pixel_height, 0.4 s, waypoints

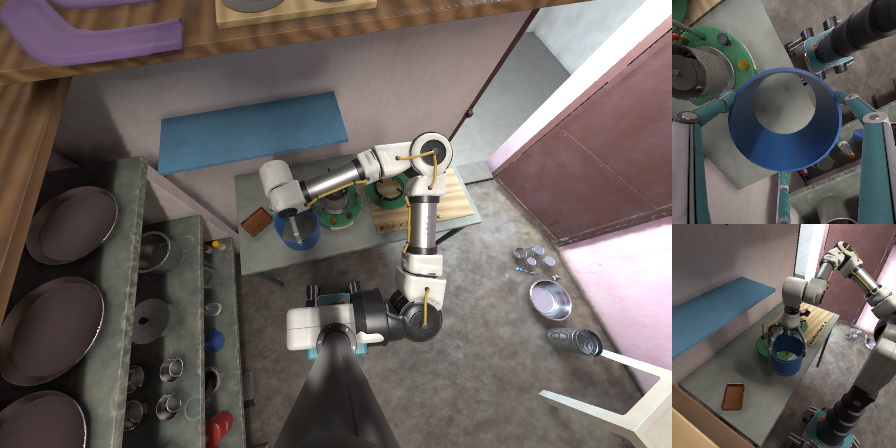R -148 782 311, 1 100 0, -73 1 -68, 160, tips 0 -85 200, 75 44 200, -75 44 200. Base. Camera 1077, 0 93 36, 100 0 0

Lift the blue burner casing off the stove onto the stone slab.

R291225200500501501486t500522503i468484505m533481505 B500500500
